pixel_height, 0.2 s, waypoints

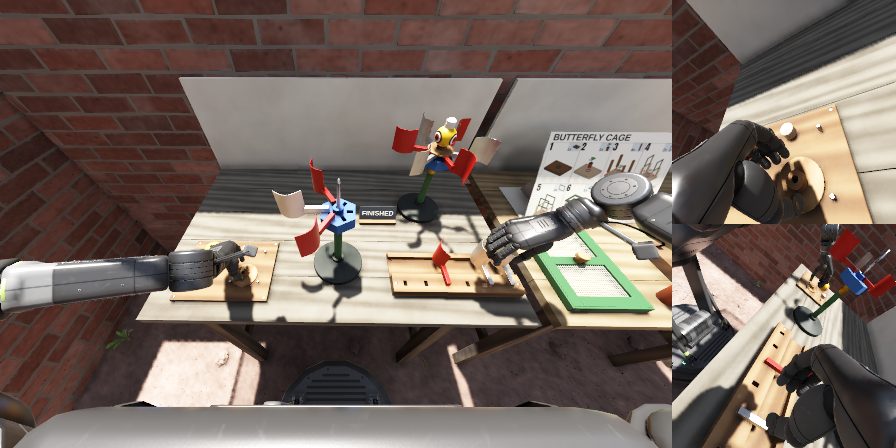R 419 477 286, 0 100 0, -100 0 0, 34, tips 15 22 124, 21 71 125, 4 71 125, -12 72 121, -28 74 109. L -270 563 311, 8 100 3, 33 0 -94, 46, tips 15 -16 124, 21 -77 125, 4 -77 126, -12 -78 122, -28 -80 109. Base. Head 0 50. Camera 618, 0 77 64, 100 0 0

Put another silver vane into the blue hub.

R499269091500500499500t500500500m500500500r500500500l500500500 L239267055t500500500i500500500m499500499r500500500
